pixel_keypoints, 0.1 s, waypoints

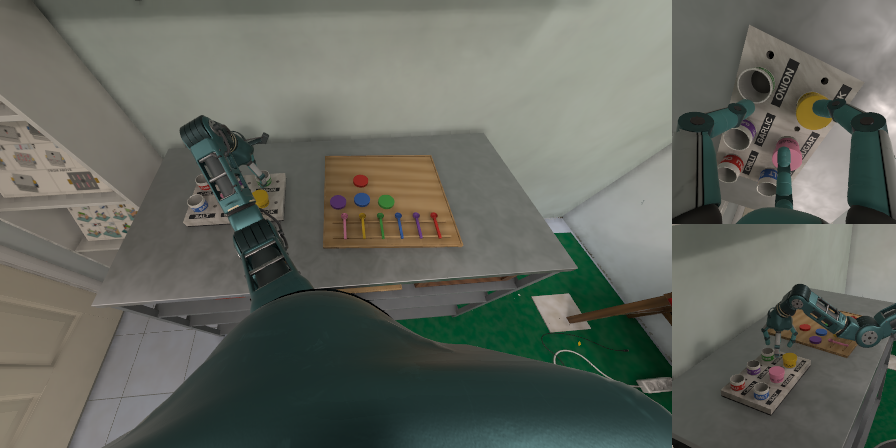R -274 -148 722, 5 46 89, -3 89 -46, 77, tips 0 -47 153, 40 23 152, -40 23 152. Base. Camera 639, 0 -54 -84

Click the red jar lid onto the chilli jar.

R418385525438406520429442530t500500500i500500500m500500500
